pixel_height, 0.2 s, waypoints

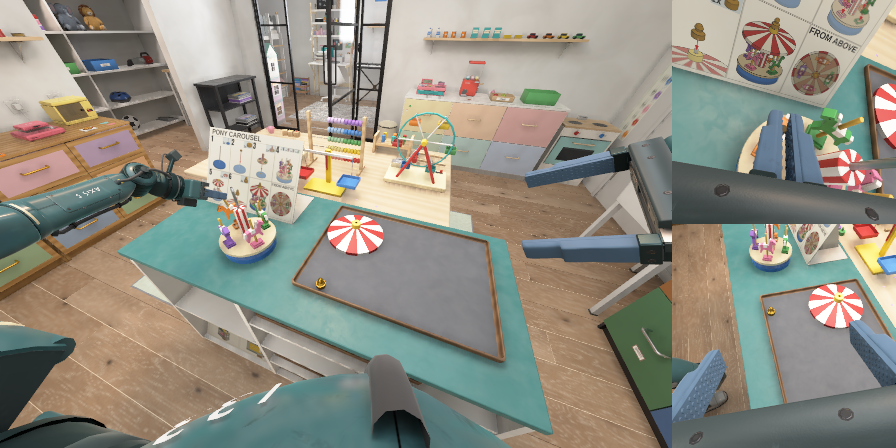R 239 161 211, -65 58 49, 46 -20 86, 110. L -357 390 581, 47 63 62, 87 -24 -42, 5. Base. Camera 559, 0 66 75, 100 0 0

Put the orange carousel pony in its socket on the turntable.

R538208400 L220196163500501500495 B500500500
